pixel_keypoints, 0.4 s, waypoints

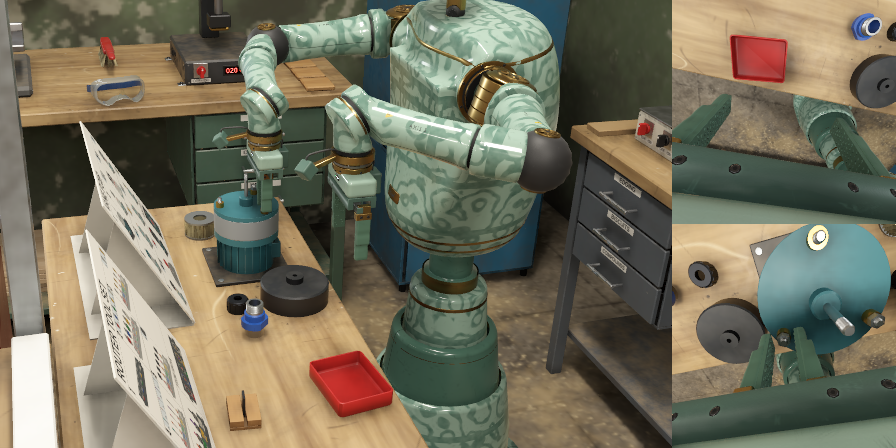R -142 -43 1906, -3 89 45, -29 -44 85, 23. L 22 19 1570, -3 90 44, -29 -43 85, 110. Base. Camera 979, 4 -89 -45

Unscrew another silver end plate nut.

R428383500430469505427463495 L515414500501489500525543500 B500500500
